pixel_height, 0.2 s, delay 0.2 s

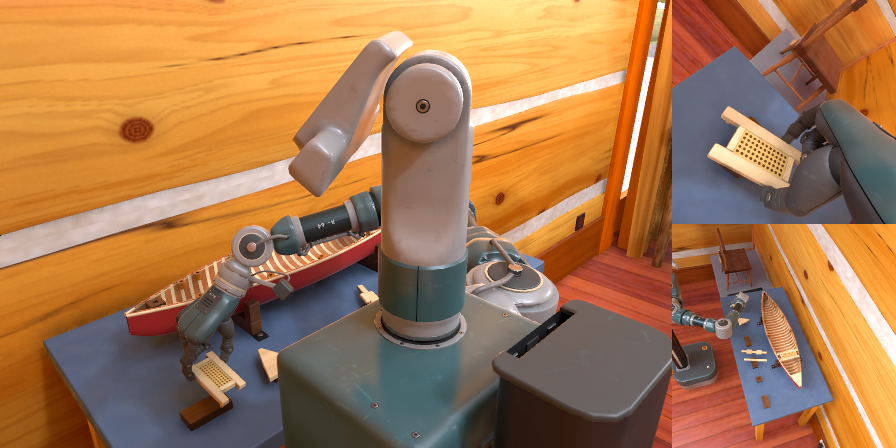R -240 574 737, -14 99 7, -68 -4 -73, 34, tips 15 12 124, 15 78 125, 6 45 63, -10 42 56, -22 42 51. Base. Camera 650, -1 40 92, 100 3 0

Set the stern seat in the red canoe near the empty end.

R205353093511467506485t501522497i502479496m500500500r500500501l501500500 B500500500
